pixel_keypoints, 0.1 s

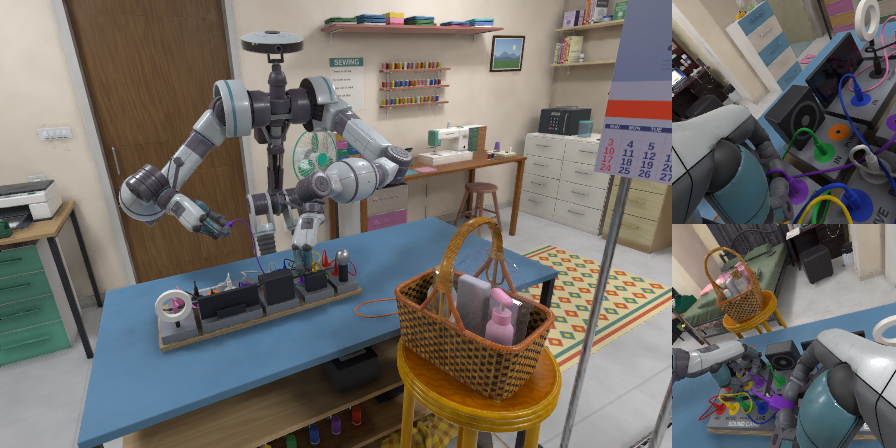R -311 15 1081, 70 39 60, 39 51 -77, 2, tips 25 42 133, 27 73 135, 9 56 78. L -90 140 1078, 2 95 32, 5 -32 95, 0, tips 23 -51 133, 27 -71 135, 8 -56 79. Base. Camera 576, -4 -94 -35

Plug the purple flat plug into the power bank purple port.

R353481499391505496393508502t501505498i501493496m500500500 L467521505469576506469580506t502494497i501507498m500500500 B500500500
